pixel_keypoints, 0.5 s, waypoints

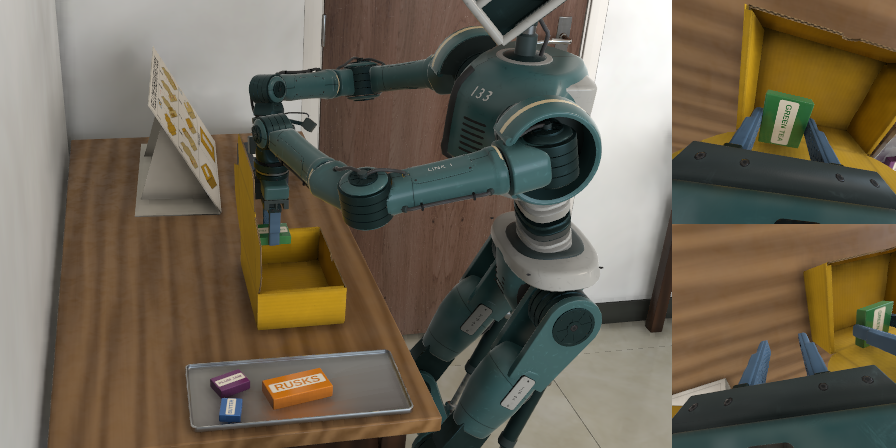R -135 -74 2006, 3 98 18, 22 17 -96, 40. L -127 14 1859, -5 89 45, 22 45 -86, 57. Base. Camera 976, 4 -89 -46

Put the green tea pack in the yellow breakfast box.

R433362500 L436450511438544512433519509 B500500500
